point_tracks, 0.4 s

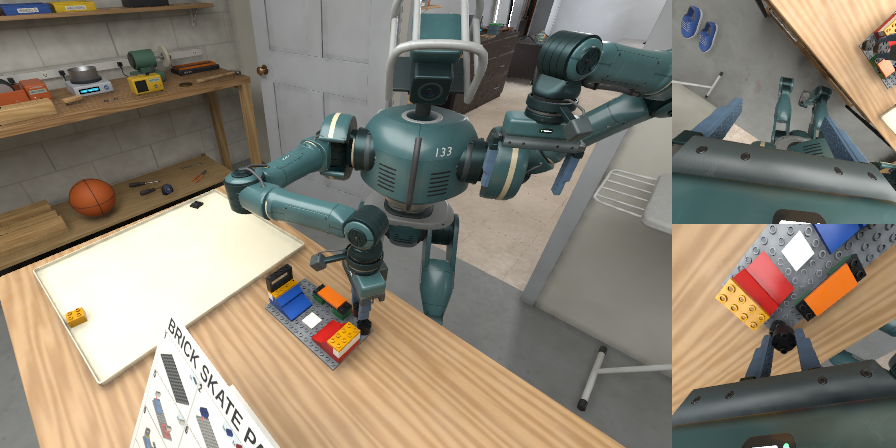R 50 171 690, -1 79 61, -29 -58 76, 31. L 336 -75 604, 1 80 60, -97 -15 20, 110. Base. Camera 626, 0 -80 -60
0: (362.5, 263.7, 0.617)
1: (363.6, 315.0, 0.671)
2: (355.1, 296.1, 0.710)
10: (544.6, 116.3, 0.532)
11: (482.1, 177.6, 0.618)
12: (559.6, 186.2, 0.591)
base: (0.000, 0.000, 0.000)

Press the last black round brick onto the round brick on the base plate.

0: (368.5, 273.7, 0.616)
1: (366.8, 318.2, 0.681)
2: (363.4, 310.5, 0.696)
10: (544.5, 116.2, 0.532)
11: (482.0, 177.5, 0.618)
12: (559.4, 186.2, 0.591)
